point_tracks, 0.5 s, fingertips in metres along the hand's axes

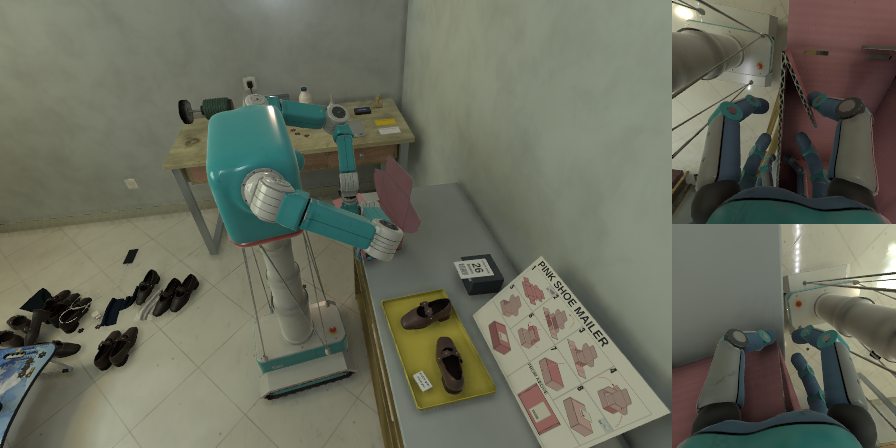R 110 126 1345, -4 81 59, -76 -41 50, 28, tips 0 -21 123, 20 0 123, 0 21 123, -21 0 123. L 63 2 1415, 7 74 67, 37 -64 68, 59, tips 0 41 124, 31 0 123, 0 -31 123, -29 0 123. Base. Camera 1842, -6 -74 -67
0: (365.8, 230.8, 1.274)
1: (367.9, 257.9, 1.333)
2: (358.0, 252.4, 1.357)
3 thumb: (0.000, -0.021, 0.123)
4 index: (0.020, 0.000, 0.123)
5 middle: (0.000, 0.021, 0.123)
6 ring: (-0.021, 0.000, 0.123)
10: (349.1, 200.7, 1.335)
11: (353.4, 217.5, 1.441)
12: (347.0, 229.8, 1.388)
13 thumb: (0.000, 0.041, 0.124)
14 index: (0.031, 0.000, 0.123)
15 middle: (0.000, -0.031, 0.123)
16 ring: (-0.029, 0.000, 0.123)
base: (0.000, 0.000, 0.000)

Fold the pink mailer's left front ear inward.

0: (366.7, 230.7, 1.272)
1: (368.5, 258.0, 1.329)
2: (358.3, 252.8, 1.352)
3 thumb: (0.000, -0.020, 0.123)
4 index: (0.021, 0.000, 0.123)
5 middle: (0.000, 0.020, 0.124)
6 ring: (-0.021, 0.000, 0.124)
10: (350.2, 201.0, 1.334)
11: (354.0, 219.3, 1.433)
12: (348.5, 228.5, 1.394)
13 thumb: (0.000, 0.030, 0.122)
14 index: (0.013, 0.000, 0.118)
15 middle: (0.000, -0.013, 0.119)
16 ring: (-0.012, 0.000, 0.118)
